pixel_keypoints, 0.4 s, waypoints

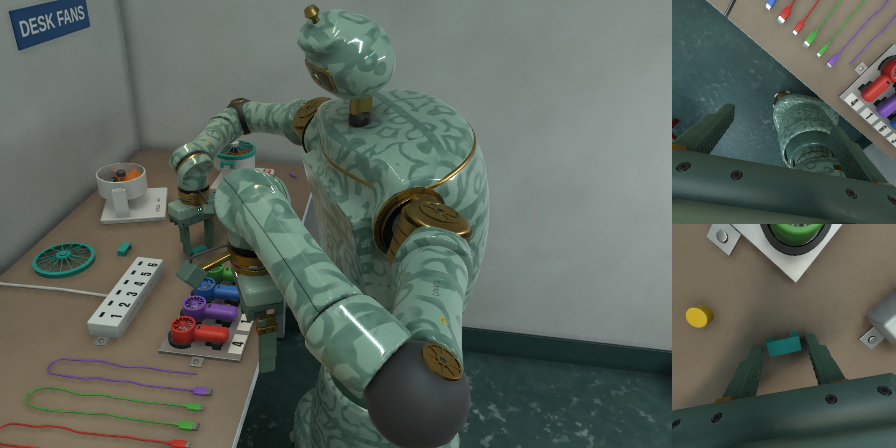R -328 48 1200, -7 86 50, -68 33 -65, 50. L -112 152 709, -6 85 52, -35 -50 79, 110. Base. Camera 707, 7 -85 -51

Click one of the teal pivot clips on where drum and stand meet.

R359469506375527505350543505 L419556500 B500500500
